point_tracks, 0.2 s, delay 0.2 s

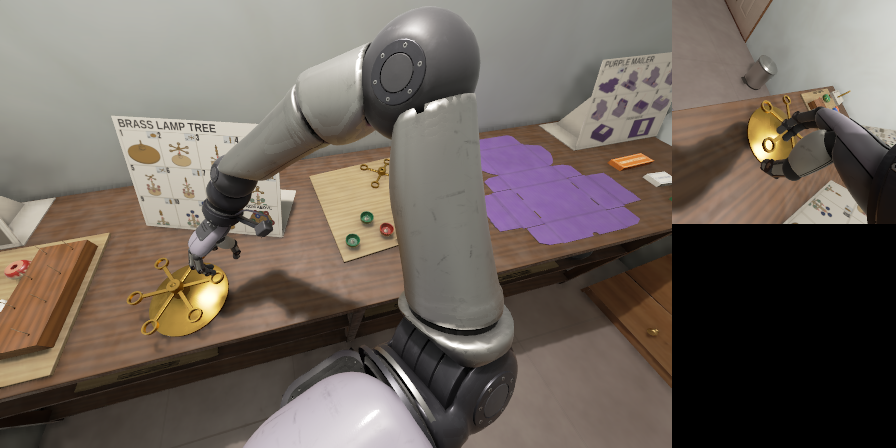R -235 79 467, 0 59 81, -81 47 -35, 39, tips 12 13 104, 20 65 105, 5 65 105, -8 34 55. Base. Head -31 54. Camera 557, 0 -59 -81
0: (192.7, 228.2, 0.370)
1: (235.9, 253.6, 0.477)
2: (207.9, 268.8, 0.457)
3: (0.012, 0.013, 0.104)
4: (0.020, 0.065, 0.105)
5: (0.005, 0.065, 0.105)
6: (-0.008, 0.034, 0.055)
base: (0.000, 0.000, 0.000)
head: (-0.538, 0.941)

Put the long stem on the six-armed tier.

0: (193.2, 227.9, 0.370)
1: (236.3, 253.4, 0.477)
2: (208.1, 268.6, 0.456)
3: (0.013, 0.014, 0.105)
6: (-0.008, 0.033, 0.055)
base: (-0.030, -0.101, -0.001)
